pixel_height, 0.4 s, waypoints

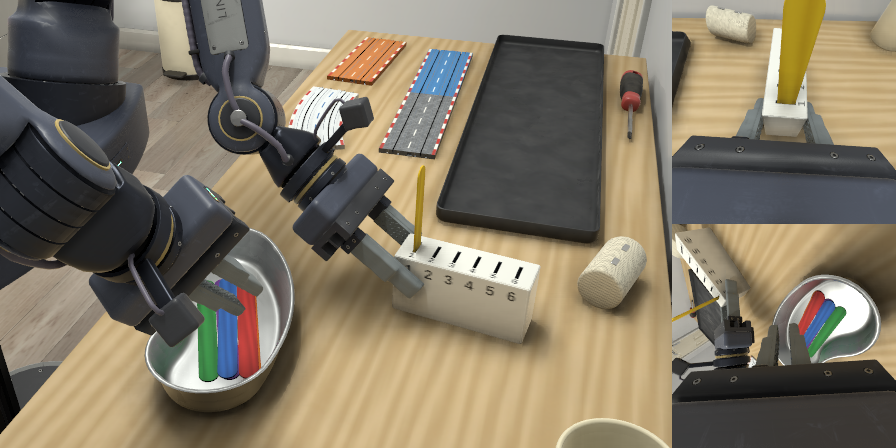R -84 405 522, 44 75 50, -68 64 -36, 12. L 79 453 621, 75 56 -35, -42 0 -91, 44. Camera 494, 0 54 84, 100 0 0

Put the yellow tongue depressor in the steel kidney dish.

R272263114485464465500 L417268041500500500490
